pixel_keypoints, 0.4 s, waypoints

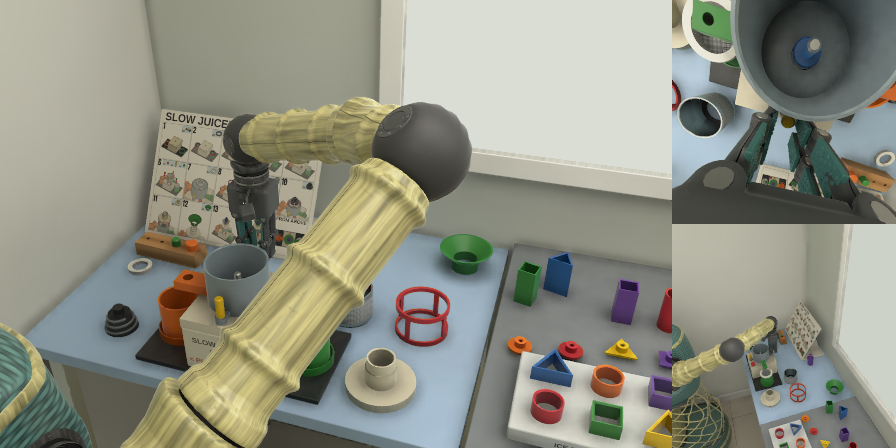R -148 50 1354, 2 86 52, -95 -15 29, 24. Base. Camera 926, -1 -85 -53

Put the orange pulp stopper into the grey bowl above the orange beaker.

R416441493432528492409522494 B500500500
